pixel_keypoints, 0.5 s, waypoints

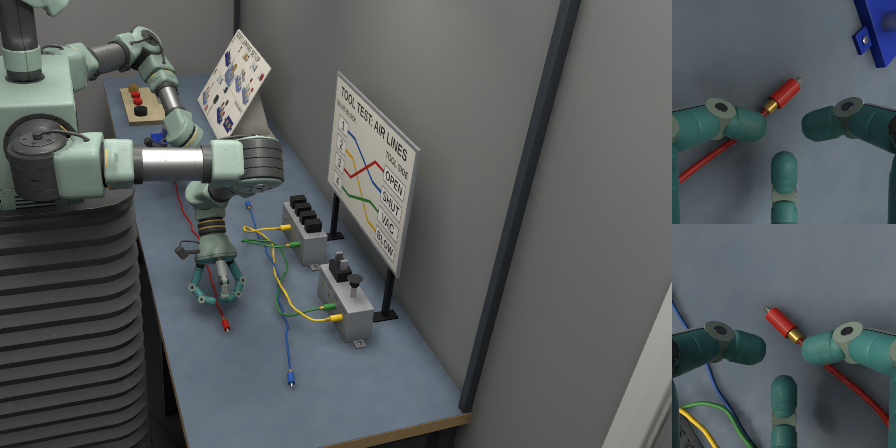R -244 170 1484, 16 98 -11, -32 16 93, 26, tips 0 -21 132, 18 11 133, -18 10 133. L -454 -148 1970, -30 32 90, -21 -94 27, 26, tips 0 21 132, 18 -10 132, -18 -10 133. Base. Camera 974, 9 -85 -52

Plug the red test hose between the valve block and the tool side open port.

R381552497390635496385635500t500500500i500500500m499501500 L342401513338418511339435513i500500500m500500500
